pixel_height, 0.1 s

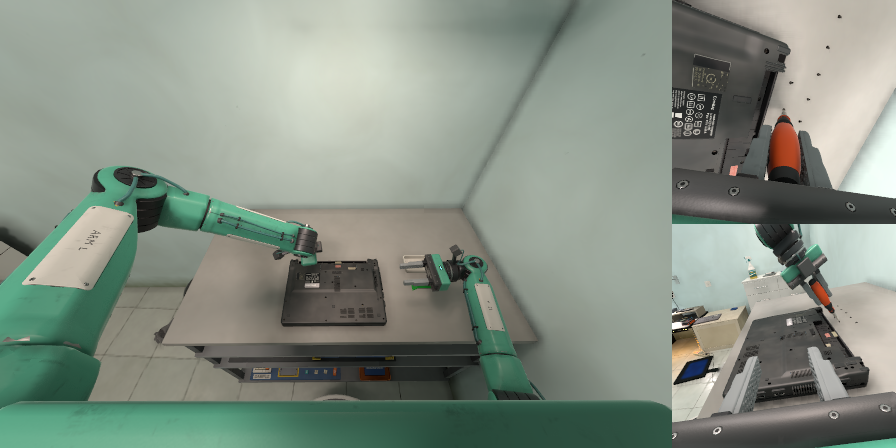R 227 641 390, -99 12 -1, -1 0 100, 50. L -92 670 499, 0 88 48, -13 -47 87, 26. Base. Head 0 46. Camera 759, 0 72 69, 100 0 0

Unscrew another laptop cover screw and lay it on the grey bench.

R404273118 L310253086500500500474 B500500500
